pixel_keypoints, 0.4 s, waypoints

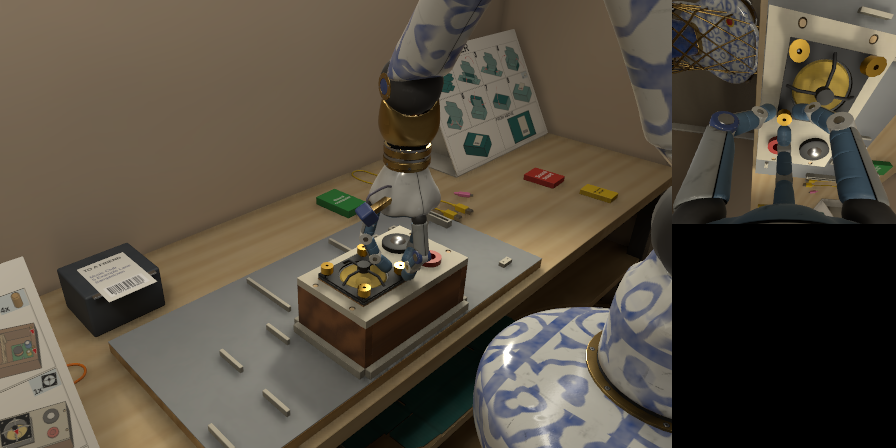R 90 54 810, 1 87 49, -40 -44 80, 23, tips 0 -19 147, 17 10 147, -17 10 146. Base. Camera 584, 0 -87 -49

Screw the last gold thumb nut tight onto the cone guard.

R568441500577560515550553486t500500500i500500500m500500500 B500500500
